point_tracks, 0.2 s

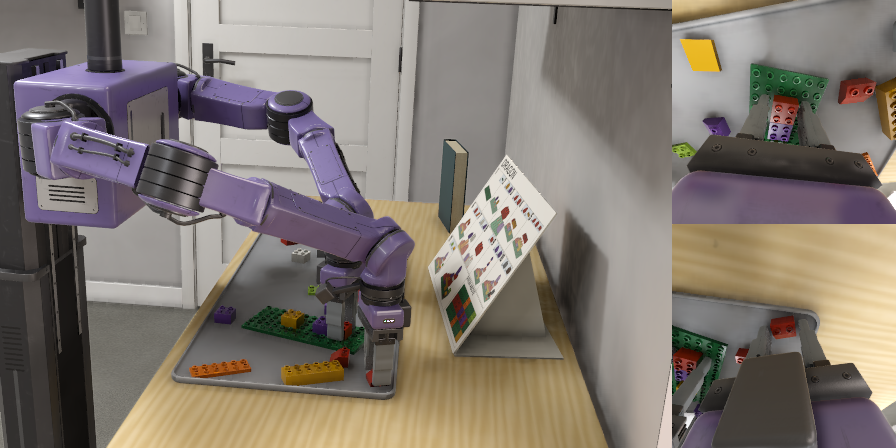R 66 233 1327, -3 95 31, 21 31 -93, 42. L 10 183 1473, -4 95 31, -42 26 -87, 42. Base. Camera 655, 3 -95 -31
0: (380.0, 299.5, 1.289)
1: (371.5, 359.6, 1.356)
2: (381.5, 378.0, 1.299)
10: (343.2, 262.7, 1.436)
11: (333.2, 332.6, 1.446)
12: (347.7, 319.7, 1.499)
base: (0.000, 0.000, 0.000)

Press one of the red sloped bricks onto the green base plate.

0: (380.0, 300.3, 1.290)
1: (374.7, 366.1, 1.337)
2: (378.2, 372.6, 1.317)
10: (343.6, 257.3, 1.433)
11: (333.5, 327.5, 1.443)
12: (347.9, 314.8, 1.496)
